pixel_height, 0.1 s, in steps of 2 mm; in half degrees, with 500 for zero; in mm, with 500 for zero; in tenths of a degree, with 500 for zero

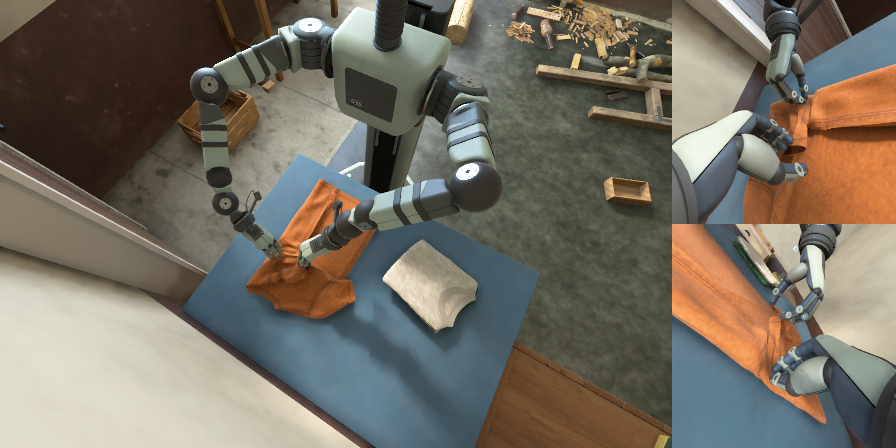R -223 902 285, 22 95 -22, 69 -31 -65, 0, tips 13 35 104, 18 46 105, 3 45 105, -10 40 102. L -107 869 259, -8 100 -2, 94 9 32, 29, tips 13 -14 105, 18 -56 105, 3 -56 105, -11 -58 102. Base. Camera 1748, -4 93 37, 100 5 0

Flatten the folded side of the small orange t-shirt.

R275249423500500500501t499497501m500500500r500501500 L313253448500504500497t499493500i500497500m500497500r500499500 B500500500
